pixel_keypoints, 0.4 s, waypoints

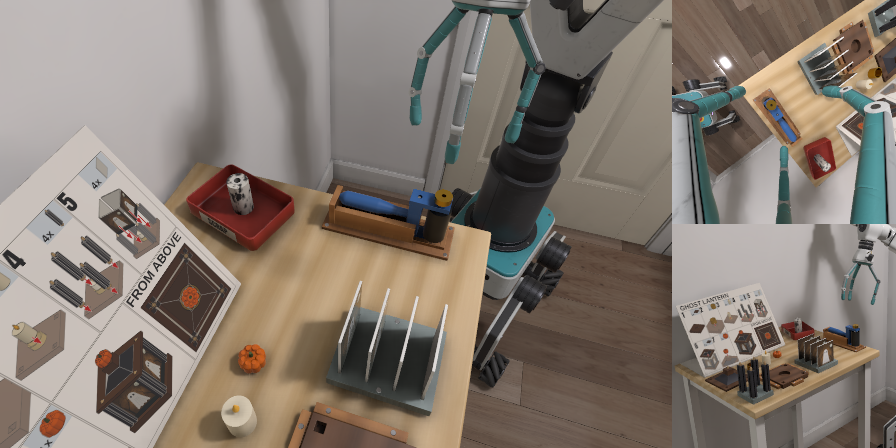R 156 -113 586, -8 85 52, -98 2 -19, 129, tips 0 -71 199, 61 35 200, -62 36 200. Base. Camera 598, 0 -64 -77

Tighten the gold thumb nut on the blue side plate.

done
